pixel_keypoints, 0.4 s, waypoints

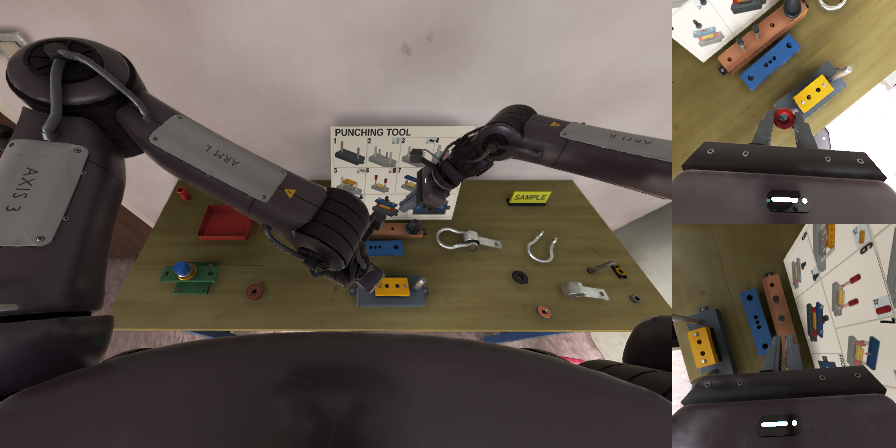R 191 -50 625, -41 42 81, 20 -82 53, 7. L 61 101 514, 27 26 93, 72 58 -38, 28. Base. Head 0 57. Camera 652, 0 -54 -84

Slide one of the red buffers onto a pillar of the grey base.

R600435500567479497567464504 L527564501539575510532566490 B500500500 E501499
